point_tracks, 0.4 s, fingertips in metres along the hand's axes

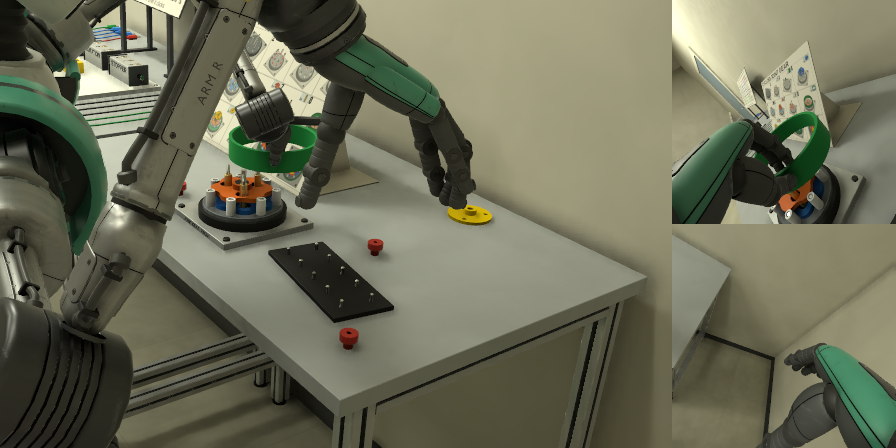R 33 -28 686, -7 91 41, 94 -8 32, 96, tips 15 -12 123, 21 106 124, 4 106 125, -13 107 122, -28 104 102. L -97 -110 1348, -9 61 79, 0 79 -61, 3, tips 15 -38 124, 23 -57 125, 6 -56 125, -10 -43 56, -22 -42 51. Base. Camera 1469, 7 -91 -41
0: (390.2, 41.8, 0.636)
1: (307.9, 193.5, 0.667)
2: (440.4, 184.6, 0.704)
3 thumb: (0.015, -0.012, 0.123)
4 index: (0.021, 0.106, 0.124)
5 middle: (0.004, 0.106, 0.125)
6 ring: (-0.013, 0.107, 0.122)
7 little: (-0.028, 0.104, 0.102)
10: (276.6, 99.3, 1.254)
11: (273.8, 159.2, 1.341)
12: (274.5, 148.7, 1.355)
13 thumb: (0.015, -0.038, 0.124)
14 index: (0.023, -0.057, 0.125)
15 middle: (0.006, -0.056, 0.125)
16 ring: (-0.010, -0.043, 0.056)
17 little: (-0.022, -0.042, 0.051)
base: (0.000, 0.000, 0.000)

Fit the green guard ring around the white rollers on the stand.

0: (390.6, 41.6, 0.636)
1: (308.4, 193.4, 0.667)
2: (440.9, 184.4, 0.704)
10: (255.4, 123.7, 1.277)
11: (249.3, 179.8, 1.365)
12: (248.7, 170.4, 1.377)
13 thumb: (0.017, -0.056, 0.117)
14 index: (0.022, -0.048, 0.121)
15 middle: (0.006, -0.047, 0.121)
16 ring: (-0.011, -0.043, 0.056)
